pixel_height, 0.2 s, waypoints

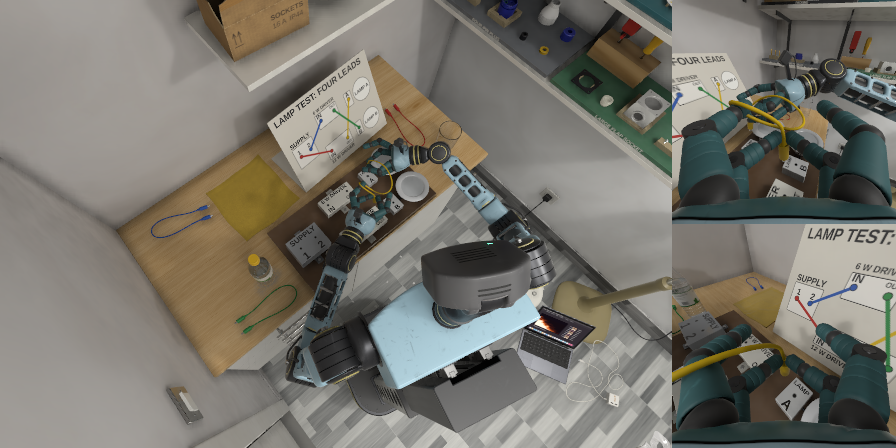R 104 1082 625, -94 32 6, 7 2 100, 66, tips 19 -41 131, 19 41 131, -19 9 127, -19 -9 127. L 117 1025 482, 45 3 89, 89 -8 -45, 66, tips 19 42 131, 19 -41 131, -19 -9 126, -19 8 126. Base. Camera 1260, 0 94 35, 100 0 0

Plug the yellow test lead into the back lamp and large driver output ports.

R368160153500496503499t500500500i500500500m500487492r500514492 L377199180500490509501t500500500i500500500m500513493r500487493 B500500500
